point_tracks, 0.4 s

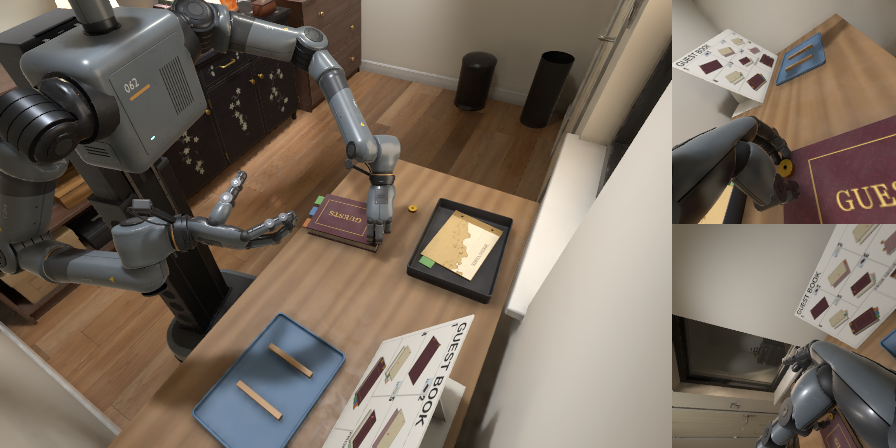R -126 -45 662, 65 -70 32, 76 64 -13, 96, tips 17 -13 122, 29 106 123, 6 107 125, -18 107 121. L 104 20 1014, 5 66 75, 6 -75 66, 34, tips 17 -22 123, 26 -72 125, 6 -71 125, -13 -41 63. Camera 812, -5 -68 -73
0: (213.3, 245.8, 0.624)
1: (240.3, 177.1, 0.669)
2: (288.0, 218.4, 0.654)
3: (0.017, -0.013, 0.122)
4: (0.029, 0.106, 0.123)
5: (0.006, 0.107, 0.125)
6: (-0.018, 0.107, 0.121)
10: (374.6, 199.1, 0.923)
11: (373.2, 222.9, 1.031)
12: (373.3, 237.9, 0.996)
13: (0.017, -0.022, 0.123)
14: (0.026, -0.072, 0.125)
15: (0.006, -0.071, 0.125)
16: (-0.013, -0.041, 0.063)

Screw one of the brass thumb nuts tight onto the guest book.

0: (213.4, 246.0, 0.624)
1: (240.5, 177.3, 0.669)
2: (288.2, 218.6, 0.654)
10: (374.4, 199.5, 0.922)
11: (367.3, 224.7, 1.027)
12: (377.4, 237.5, 0.996)
13: (0.017, -0.023, 0.124)
14: (0.026, -0.071, 0.125)
15: (0.006, -0.072, 0.125)
16: (-0.013, -0.040, 0.066)
